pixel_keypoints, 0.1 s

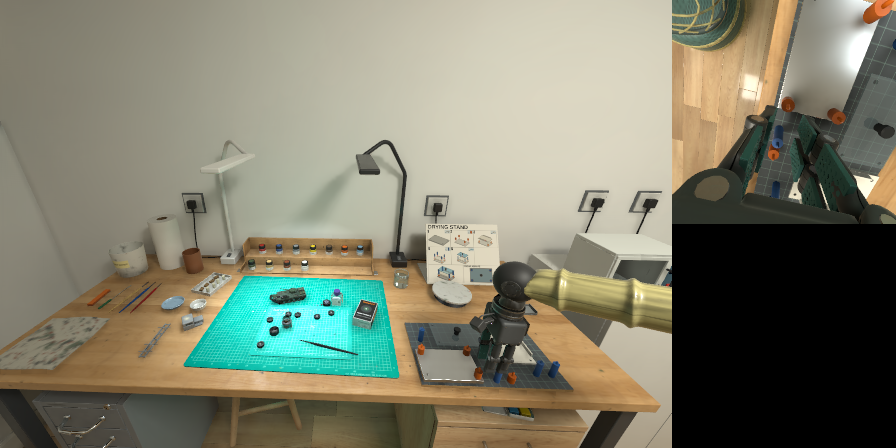R 392 339 657, 0 93 37, 8 -37 93, 29. Base. Camera 645, 0 -93 -38

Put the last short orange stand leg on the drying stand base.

R682641496676711495665687495 B500500501
